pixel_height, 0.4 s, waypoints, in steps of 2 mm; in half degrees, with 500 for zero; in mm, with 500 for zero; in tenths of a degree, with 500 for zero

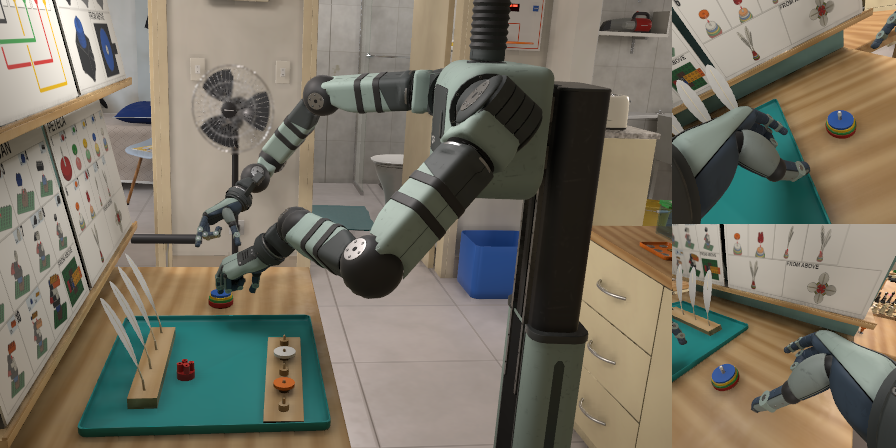R -245 461 1478, 16 71 -69, -98 1 -21, 52, tips 13 -5 105, 13 84 105, 5 37 62, -8 34 55. L -174 491 1271, -11 90 43, 97 1 22, 32, tips 13 -9 105, 13 -70 106, 6 -37 62, -8 -34 55. Base. Camera 1364, 1 27 96, 100 -4 0

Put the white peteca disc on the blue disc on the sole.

R217241452500500500501t500499500i500500500m500500500r500500500 L268315437500487499501t500500500i500501500m500500500r500500500 B500500500
